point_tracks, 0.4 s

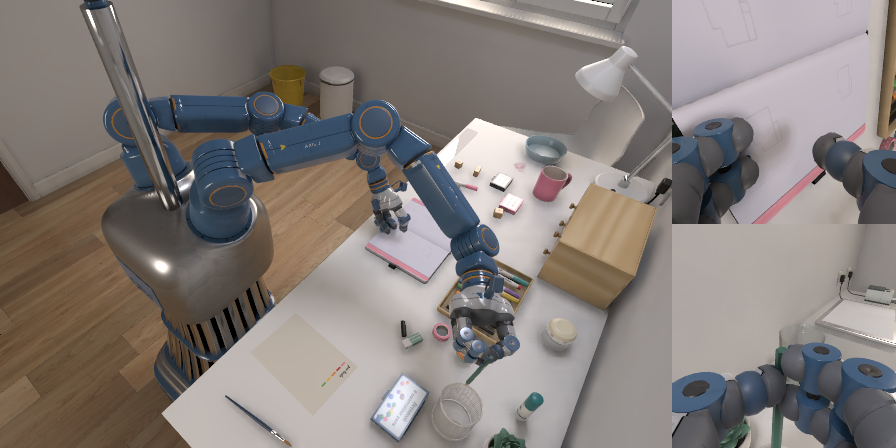R 248 215 653, -13 79 -60, -99 -10 8, 0, tips 0 -11 108, 15 8 111, -15 7 111. L 177 3 1172, 39 89 25, 52 1 -85, 36, tips 0 30 116, 15 -29 118, -15 -28 117. Camera 886, 1 -70 -72
0: (477.9, 288.3, 0.725)
1: (490.7, 353.3, 0.652)
2: (478.4, 351.7, 0.653)
3: (0.000, -0.011, 0.108)
4: (0.015, 0.008, 0.111)
5: (-0.015, 0.007, 0.111)
10: (379.7, 187.4, 1.142)
11: (400.7, 224.1, 1.148)
12: (388.4, 224.0, 1.196)
13: (0.000, 0.030, 0.116)
14: (0.015, -0.029, 0.118)
15: (-0.015, -0.028, 0.117)

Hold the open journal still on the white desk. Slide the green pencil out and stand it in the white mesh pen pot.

0: (477.4, 312.3, 0.710)
1: (490.4, 381.6, 0.636)
2: (477.8, 380.0, 0.638)
3: (0.000, -0.005, 0.103)
4: (0.015, 0.003, 0.108)
5: (-0.015, 0.002, 0.107)
10: (379.5, 188.1, 1.142)
11: (400.7, 224.8, 1.147)
12: (388.0, 224.6, 1.196)
13: (0.000, 0.031, 0.115)
14: (0.015, -0.029, 0.117)
15: (-0.018, -0.031, 0.118)
